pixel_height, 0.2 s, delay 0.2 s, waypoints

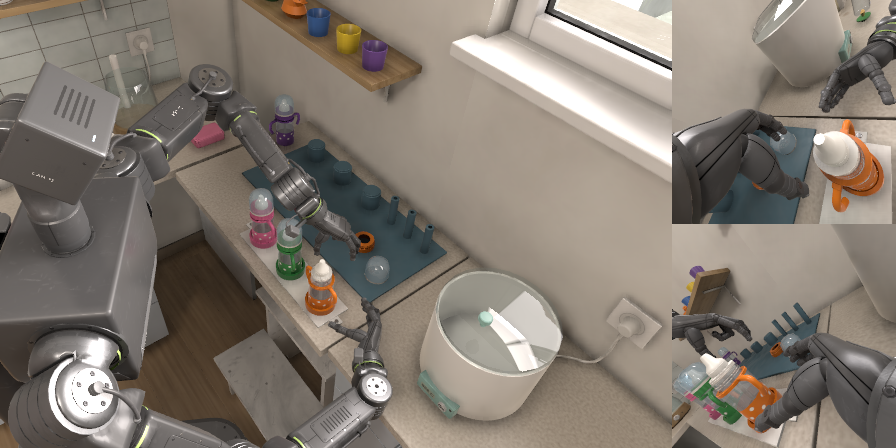R 78 956 649, -64 14 76, 76 0 65, 81, tips 12 -8 104, 18 87 105, 3 88 105, -10 88 102, -23 85 87. L 42 894 771, 0 100 0, -100 0 6, 68, tips 12 0 105, 20 -81 105, 5 -79 105, -9 -34 53, -18 -33 47. Base. Camera 1028, 4 72 69, 100 -5 0

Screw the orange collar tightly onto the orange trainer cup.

R349313073500500500500t500500500i500500500m500500500r500500500l500502500 L357239084500498499502t500502500i500500500m500499500r500500502l501500502 B501499500
